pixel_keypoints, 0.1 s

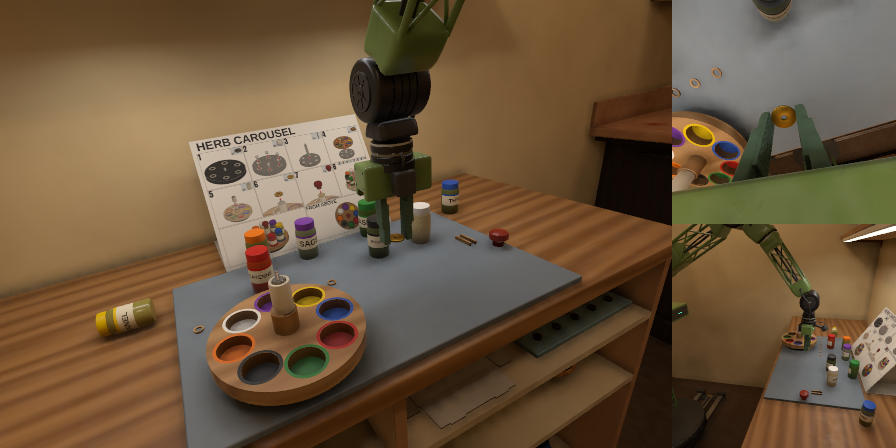R 101 28 603, 11 91 39, 94 -22 25, 28. Base. Camera 372, -11 -91 -39

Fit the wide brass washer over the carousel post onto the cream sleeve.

R532418437532529447543525436 B500500500
